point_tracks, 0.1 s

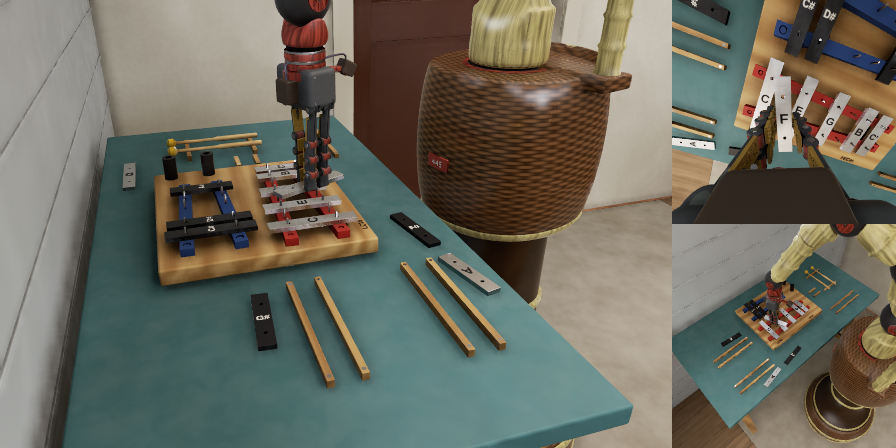R -45 -84 975, 1 89 45, -64 -34 69, 24. Base. Camera 488, -1 -89 -46
0: (305.7, 102.2, 0.920)
1: (316.5, 176.7, 0.959)
2: (300.5, 169.2, 0.990)
base: (0.000, 0.000, 0.000)

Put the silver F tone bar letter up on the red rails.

0: (296.3, 99.5, 0.963)
1: (302.6, 170.8, 1.003)
2: (295.6, 163.9, 1.032)
